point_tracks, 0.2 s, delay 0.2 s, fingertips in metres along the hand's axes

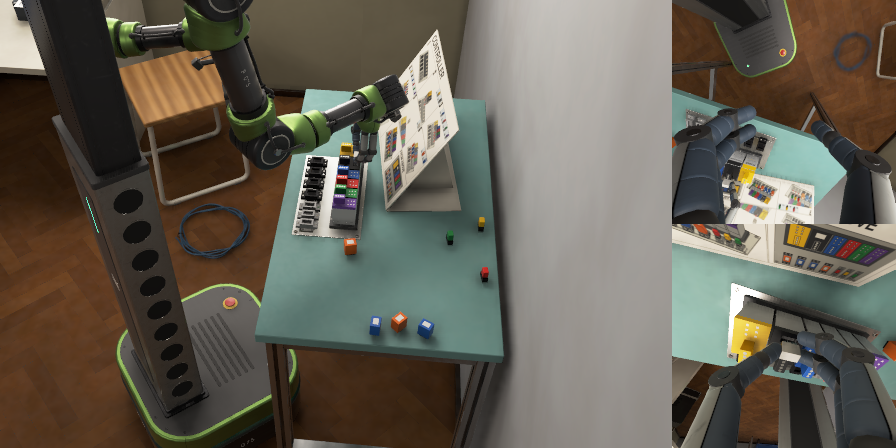R 56 -182 1810, -18 71 68, 31 70 -64, 15, tips 0 -10 146, 12 23 147, -12 21 147. L -258 -318 1809, 5 72 70, -16 -68 71, 61, tips 0 39 146, 12 -39 147, -12 -39 147. Base. Camera 1303, 1 -68 -73
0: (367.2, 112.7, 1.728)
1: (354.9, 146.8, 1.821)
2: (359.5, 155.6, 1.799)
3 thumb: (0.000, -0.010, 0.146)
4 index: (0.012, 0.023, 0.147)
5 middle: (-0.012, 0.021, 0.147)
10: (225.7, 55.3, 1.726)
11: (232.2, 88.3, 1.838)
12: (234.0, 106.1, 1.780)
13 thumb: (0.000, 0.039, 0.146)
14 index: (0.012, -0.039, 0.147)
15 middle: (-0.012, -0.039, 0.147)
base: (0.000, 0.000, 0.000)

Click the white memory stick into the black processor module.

0: (366.8, 117.9, 1.740)
1: (355.6, 153.5, 1.828)
2: (358.1, 158.5, 1.815)
3 thumb: (0.000, 0.002, 0.140)
4 index: (0.012, 0.023, 0.146)
5 middle: (-0.012, -0.001, 0.140)
10: (225.6, 55.3, 1.726)
11: (232.2, 88.3, 1.838)
12: (234.0, 106.1, 1.780)
13 thumb: (0.000, 0.039, 0.145)
14 index: (0.012, -0.038, 0.147)
